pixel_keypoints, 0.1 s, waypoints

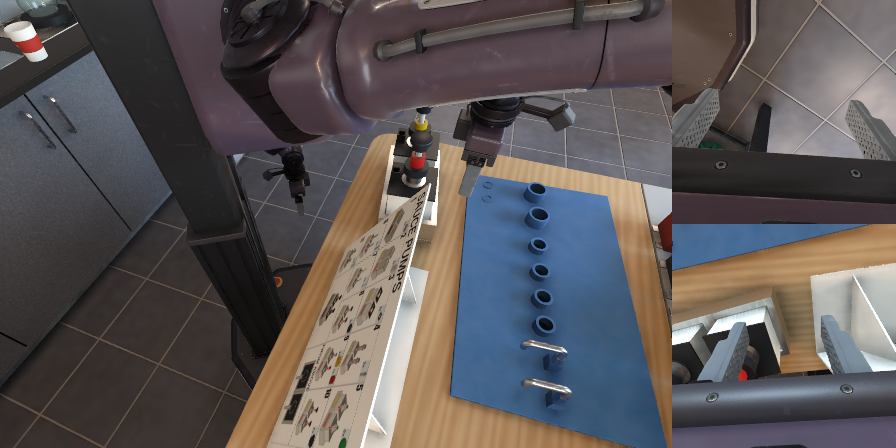R 232 -84 623, 3 62 79, -39 73 -56, 62. L -130 -84 1266, 3 62 78, -19 -77 62, 110. Base. Camera 1478, -3 -62 -78

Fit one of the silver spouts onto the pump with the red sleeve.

R689420471664472476660526472 L458426500 B500500500
